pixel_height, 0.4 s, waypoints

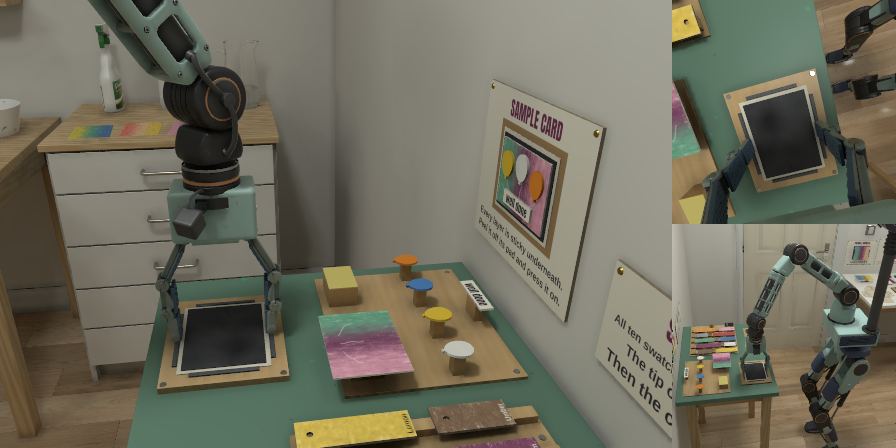R -138 407 602, 1 100 -4, -99 0 -16, 102. Camera 428, 0 41 91, 100 -1 0

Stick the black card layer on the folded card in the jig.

R222319026500500500504
